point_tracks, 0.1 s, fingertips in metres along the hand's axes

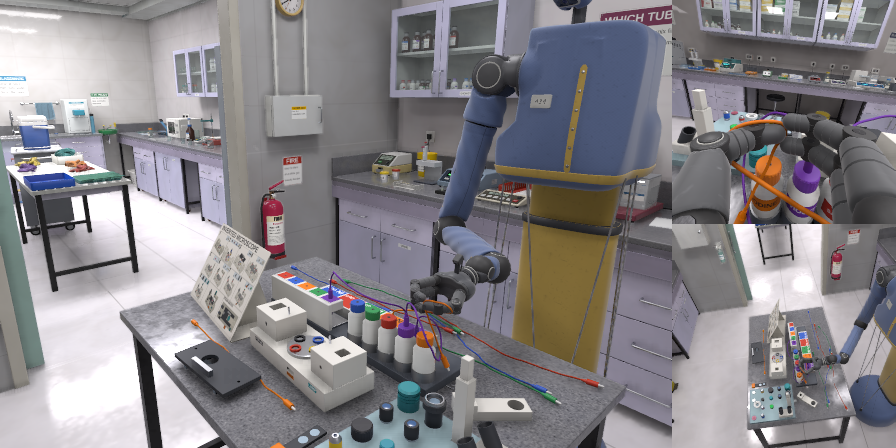R 205 194 1102, -71 27 -65, -70 -23 68, 0, tips 0 -10 159, 15 8 160, -15 6 160. Base. Camera 690, -1 -96 -27
0: (449.5, 286.9, 1.180)
1: (425.0, 306.3, 1.095)
2: (418.0, 303.4, 1.109)
3 thumb: (0.000, -0.010, 0.159)
4 index: (0.015, 0.008, 0.160)
5 middle: (-0.015, 0.006, 0.160)
base: (0.000, 0.000, 0.000)

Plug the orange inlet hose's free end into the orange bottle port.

0: (447.5, 278.2, 1.191)
1: (430.9, 301.4, 1.097)
2: (423.1, 299.0, 1.108)
3 thumb: (0.000, -0.003, 0.154)
4 index: (0.015, 0.000, 0.156)
5 middle: (-0.015, 0.000, 0.156)
base: (0.000, 0.000, 0.001)
